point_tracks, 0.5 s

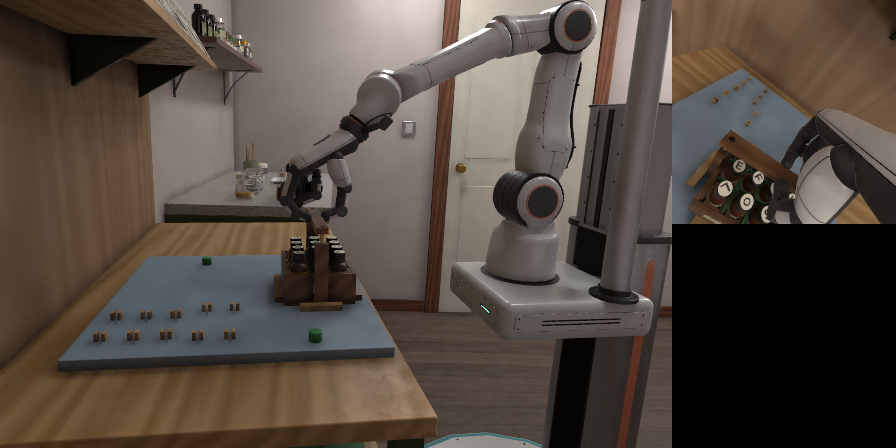R -44 -3 992, -2 98 21, -99 1 -14, 9, tips 24 43 155, 25 83 157, 9 64 89, -15 61 79, -31 59 72. Base. Camera 365, 2 -98 -21
0: (314.2, 162.4, 0.967)
1: (320.7, 221.3, 0.994)
2: (306.7, 221.4, 0.990)
3: (0.024, 0.043, 0.155)
4: (0.025, 0.083, 0.157)
5: (0.009, 0.064, 0.089)
6: (-0.015, 0.061, 0.079)
7: (-0.031, 0.059, 0.072)
base: (0.000, 0.000, 0.000)

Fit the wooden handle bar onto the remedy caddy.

0: (314.4, 167.1, 0.969)
1: (318.8, 225.7, 0.995)
2: (309.0, 225.9, 0.993)
3: (0.025, 0.052, 0.152)
4: (0.028, 0.073, 0.153)
5: (0.009, 0.063, 0.089)
6: (-0.015, 0.061, 0.080)
7: (-0.030, 0.059, 0.073)
